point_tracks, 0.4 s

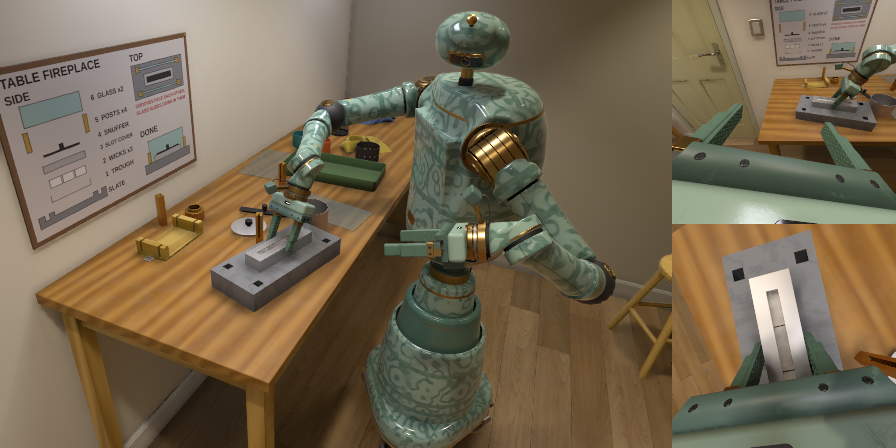R -145 48 1255, -33 94 13, -79 -34 51, 54. L 115 33 878, -93 3 36, 35 -17 92, 110. Base. Camera 761, 6 -86 -50
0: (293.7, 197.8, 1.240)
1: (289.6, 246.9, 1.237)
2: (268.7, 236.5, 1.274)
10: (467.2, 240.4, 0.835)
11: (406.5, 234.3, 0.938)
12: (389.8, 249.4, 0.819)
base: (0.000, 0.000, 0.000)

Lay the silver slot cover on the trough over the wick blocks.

0: (294.0, 198.0, 1.240)
1: (292.5, 248.4, 1.232)
2: (266.5, 235.4, 1.279)
10: (467.3, 240.3, 0.835)
11: (406.6, 234.2, 0.938)
12: (390.0, 249.2, 0.819)
